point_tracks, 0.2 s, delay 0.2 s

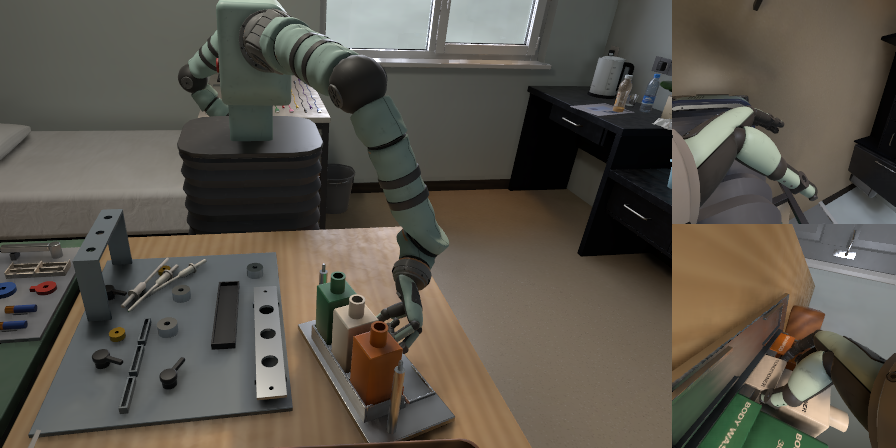R 66 193 775, -76 65 -4, 42 45 -79, 31, tips 13 9 105, 13 68 105, 5 37 53. L -105 -151 1657, 89 32 -31, 2 -72 -70, 81, tips 13 10 103, 18 -89 104, 3 -90 105. Base. Camera 1469, 4 -88 -47
0: (432.5, 294.3, 0.781)
1: (368.5, 333.2, 0.796)
2: (384.1, 353.6, 0.755)
3: (0.013, 0.009, 0.105)
4: (0.013, 0.068, 0.105)
5: (0.005, 0.037, 0.053)
10: (274.3, 168.7, 1.694)
11: (303.9, 167.1, 1.622)
12: (304.7, 190.0, 1.692)
13: (0.013, 0.010, 0.103)
14: (0.018, -0.089, 0.104)
15: (0.003, -0.090, 0.105)
base: (0.000, 0.000, 0.000)

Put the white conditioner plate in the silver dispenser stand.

0: (427.7, 293.4, 0.775)
1: (368.9, 338.5, 0.791)
2: (379.8, 353.1, 0.762)
3: (0.014, 0.027, 0.102)
4: (0.014, 0.050, 0.102)
10: (274.2, 168.7, 1.694)
11: (303.8, 167.0, 1.622)
12: (304.7, 190.0, 1.692)
